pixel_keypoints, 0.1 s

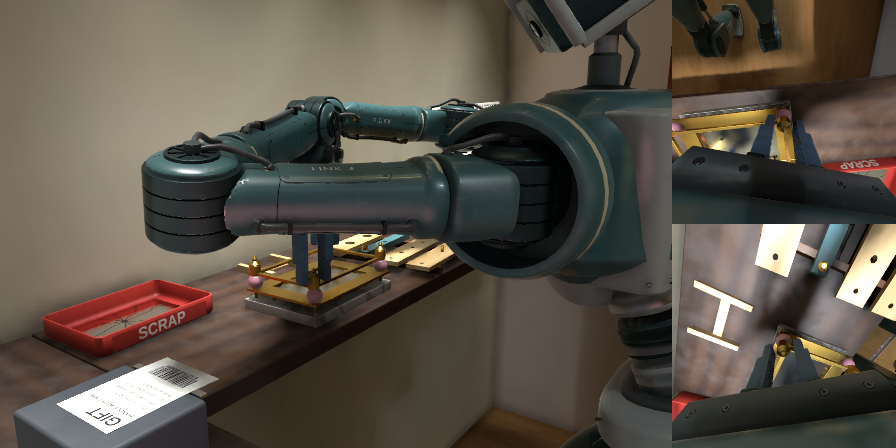R -19 23 1072, 2 97 23, 100 -1 -2, 26. L -32 70 869, 1 97 23, -83 14 -53, 26. Base. Camera 1191, -2 -97 -23

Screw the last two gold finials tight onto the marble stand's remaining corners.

R486417500476521490499516511 L475447500469580492484566509 B500500500
